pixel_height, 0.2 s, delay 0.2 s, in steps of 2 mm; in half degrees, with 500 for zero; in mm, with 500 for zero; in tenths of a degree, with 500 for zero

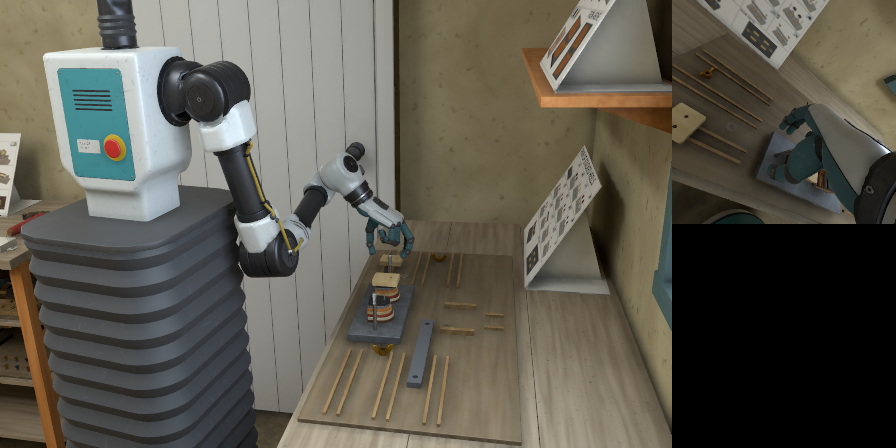R 101 576 1471, 0 100 0, 97 0 -25, 60, tips 15 9 124, 24 84 125, 6 84 126, -10 40 66, -21 40 59. Base. Camera 1486, -1 32 95, 100 4 0

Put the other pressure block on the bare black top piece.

R390237450501501500499t500500500i500500500m500500500r500500500l500500500 B500500500
